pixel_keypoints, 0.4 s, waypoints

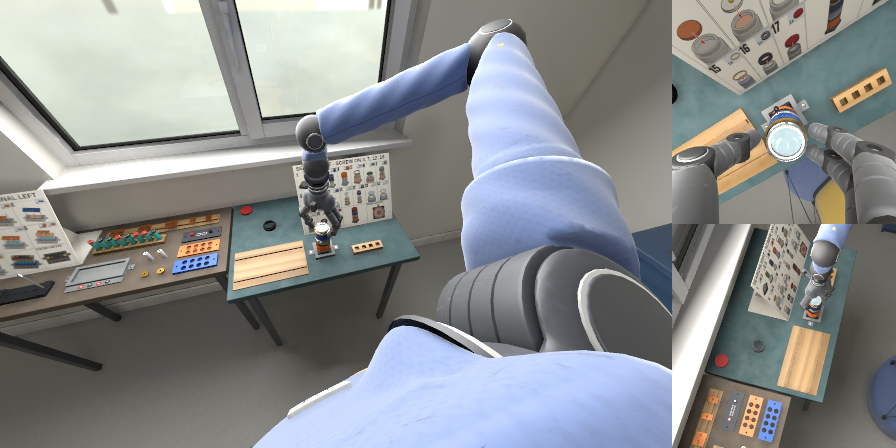R -55 12 839, 1 69 73, 94 24 -25, 60, tips 0 -42 177, 15 41 178, -15 41 178. Head -35 46. Camera 758, 0 -69 -72

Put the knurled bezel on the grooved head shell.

R480456473472490477494499474t500498500i500502500m500502500 E501500
